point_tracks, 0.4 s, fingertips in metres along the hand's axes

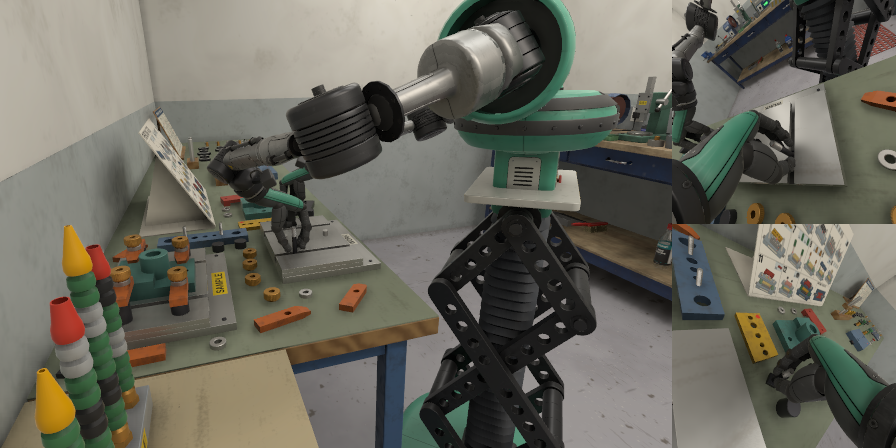R -120 -38 1146, -5 93 38, -86 -23 46, 1, tips 15 38 124, 24 53 125, 7 55 125, -10 41 60, -21 40 54. L -90 43 872, 10 94 31, -76 28 -59, 15, tips 15 -32 124, 24 -62 125, 6 -62 124, -10 -41 62, -22 -40 57. Base. Camera 381, -1 -94 -33
0: (292.1, 167.2, 1.101)
1: (294.9, 210.0, 1.141)
2: (288.7, 208.4, 1.151)
3 thumb: (0.015, 0.038, 0.124)
4 index: (0.024, 0.053, 0.125)
5 middle: (0.007, 0.055, 0.125)
6 ring: (-0.010, 0.041, 0.060)
7 little: (-0.021, 0.040, 0.054)
10: (284.7, 188.4, 0.834)
11: (285.8, 245.9, 0.861)
12: (299.4, 240.7, 0.882)
13 thumb: (0.015, -0.032, 0.124)
14 index: (0.024, -0.062, 0.125)
15 middle: (0.006, -0.062, 0.124)
16 ring: (-0.010, -0.041, 0.062)
17 little: (-0.022, -0.040, 0.057)
base: (0.000, 0.000, 0.000)

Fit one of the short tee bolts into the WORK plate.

0: (291.7, 161.2, 1.096)
1: (294.3, 204.4, 1.136)
2: (288.5, 202.9, 1.145)
3 thumb: (0.015, 0.042, 0.123)
4 index: (0.023, 0.050, 0.125)
5 middle: (0.006, 0.053, 0.125)
10: (284.1, 180.4, 0.828)
11: (284.4, 238.9, 0.855)
12: (299.7, 233.3, 0.878)
13 thumb: (0.015, -0.030, 0.125)
14 index: (0.023, -0.064, 0.125)
15 middle: (0.006, -0.064, 0.125)
16 ring: (-0.010, -0.040, 0.065)
17 little: (-0.022, -0.039, 0.059)
